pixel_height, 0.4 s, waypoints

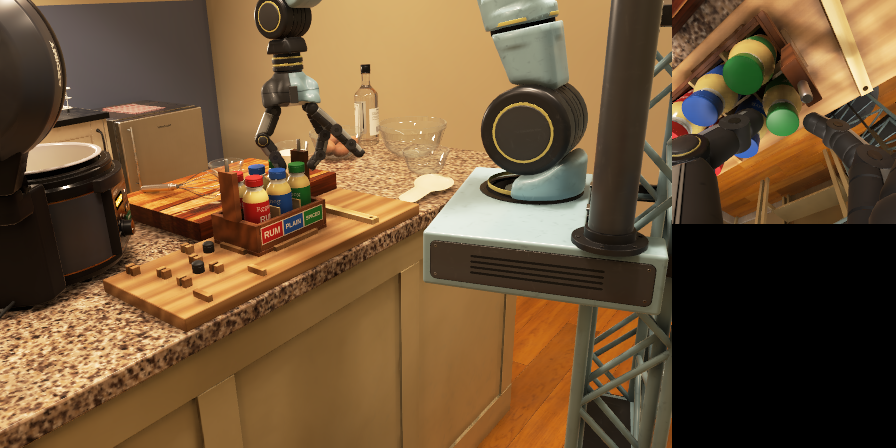R -94 296 1188, 2 100 -5, 98 -1 19, 40, tips 0 -33 175, 30 124 158, 0 30 178, -30 123 158. Camera 470, -2 34 94, 100 5 0

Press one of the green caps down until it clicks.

R295148199500500500499t500500500i500500500m500498500r500500500
